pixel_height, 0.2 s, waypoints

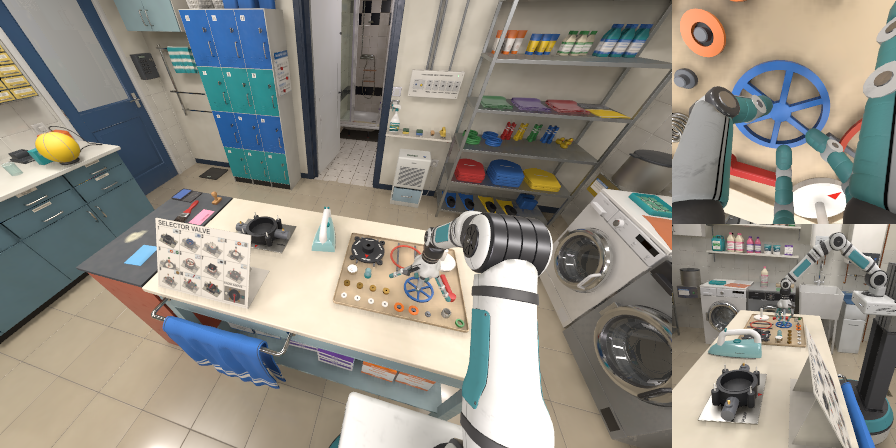R 343 808 554, 0 100 0, 48 0 88, 47, tips 0 -32 147, 111 -36 131, 18 25 146, -18 25 146, -111 -36 131. Base. Head 15 41. Camera 860, 0 66 75, 100 0 0

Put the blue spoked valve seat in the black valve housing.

R419282046500500500501t500500500i502499498m500500500r500500500l498499498
